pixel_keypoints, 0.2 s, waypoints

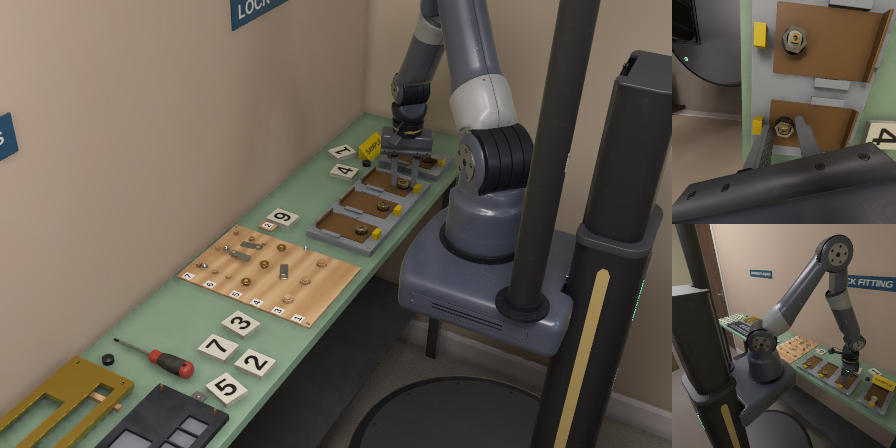R 152 -99 1877, -2 84 54, -99 -8 7, 32. Base. Camera 1008, 2 -82 -57

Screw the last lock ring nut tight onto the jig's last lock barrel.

R570362499578434500555431500 B500500500
